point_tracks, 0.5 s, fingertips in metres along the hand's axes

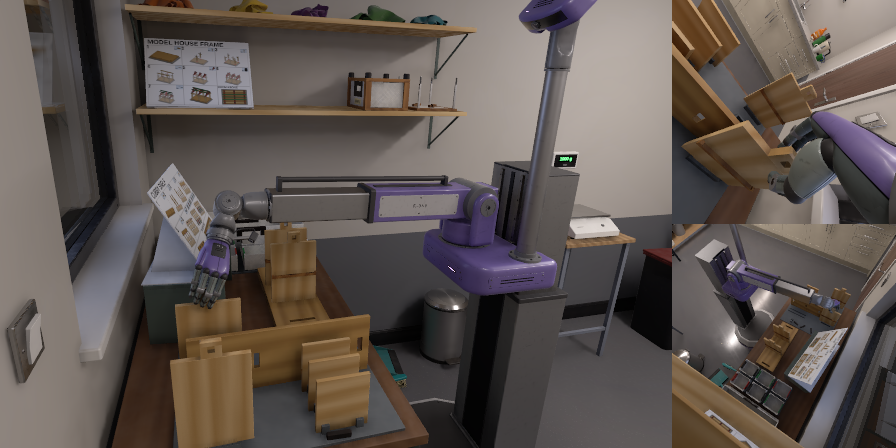R -303 176 1065, -38 91 18, 28 30 -91, 30, tips 15 25 122, 21 70 123, 4 69 123, -13 70 120, -28 73 108. Base. Camera 757, 3 -95 -31
0: (224.3, 252.1, 1.043)
1: (207.1, 292.6, 1.087)
2: (207.6, 302.1, 1.042)
3 thumb: (0.015, 0.025, 0.122)
4 index: (0.021, 0.070, 0.123)
5 middle: (0.004, 0.069, 0.123)
6 ring: (-0.013, 0.070, 0.120)
7 little: (-0.028, 0.073, 0.108)
base: (0.000, 0.000, 0.000)

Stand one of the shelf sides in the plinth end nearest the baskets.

0: (225.2, 264.2, 1.052)
1: (208.1, 305.4, 1.090)
2: (208.5, 312.3, 1.059)
3 thumb: (0.015, 0.034, 0.122)
4 index: (0.021, 0.067, 0.123)
5 middle: (0.004, 0.058, 0.123)
6 ring: (-0.013, 0.058, 0.120)
7 little: (-0.028, 0.068, 0.108)
base: (0.000, 0.000, 0.001)
